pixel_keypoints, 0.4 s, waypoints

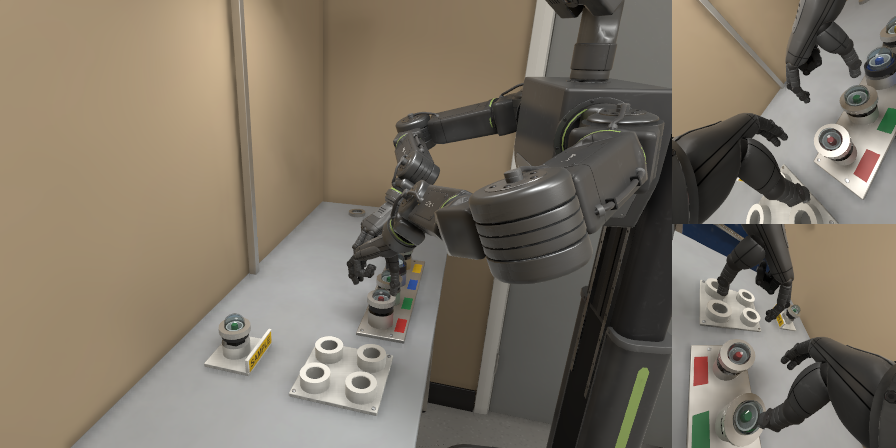R 91 72 976, -1 93 36, -90 15 -41, 67, tips 13 0 104, 20 79 105, 6 79 105, -8 35 53, -18 34 48. L 74 112 854, -1 93 37, 79 23 -56, 64, tips 13 -1 104, 20 -78 105, 5 -78 105, -9 -34 56, -18 -33 50. Base. Camera 547, 1 -93 -37

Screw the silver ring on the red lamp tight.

R536441651550507638517513651t500500500i500499500m500500500r500499502l501499502 L547502570564594568526575565t500500500i500500500m500500500r500500500l500500500 B500500500
